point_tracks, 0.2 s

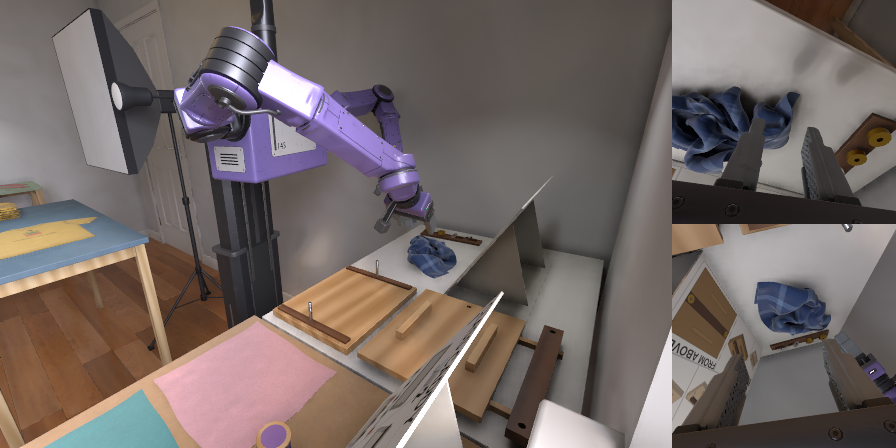R 200 -2 811, 38 47 80, -80 -26 54, 70. L 265 -9 1153, 28 94 18, 45 -30 84, 36. Base. Camera 1239, -3 -95 -32
0: (405.1, 196.7, 0.715)
1: (432.6, 227.2, 0.787)
2: (398.9, 217.8, 0.835)
10: (401.5, 187.9, 1.130)
11: (411.6, 218.2, 1.176)
12: (407.7, 222.8, 1.129)
base: (0.000, 0.000, 0.000)

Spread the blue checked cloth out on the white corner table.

0: (406.0, 209.3, 0.744)
1: (430.4, 230.3, 0.830)
2: (395.8, 225.7, 0.866)
10: (398.8, 191.6, 1.143)
11: (409.4, 221.3, 1.188)
12: (405.4, 226.0, 1.141)
